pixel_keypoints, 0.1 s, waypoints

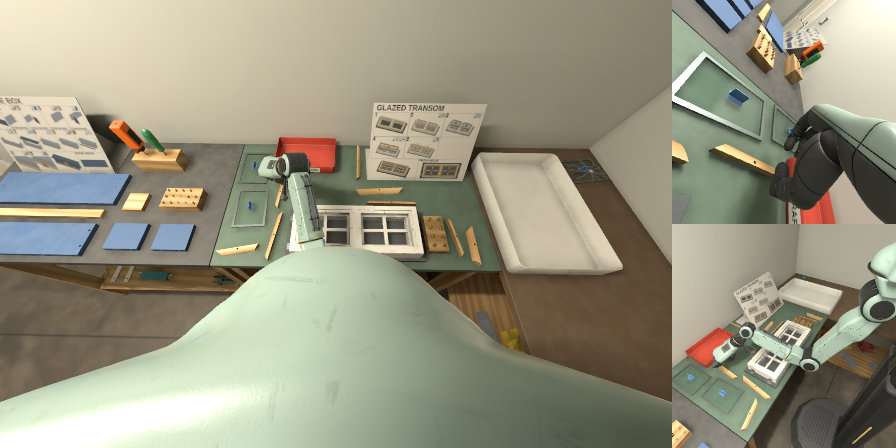R -232 -174 903, 4 13 99, -92 -37 9, 12, tips 22 35 128, 23 78 130, 8 53 90, -13 48 80. Base. Head 0 62. Camera 788, 0 -47 -88

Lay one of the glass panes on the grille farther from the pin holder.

R420405534434419533424415529t500500499i500500500m500500500r500500500 B500500500 E498500
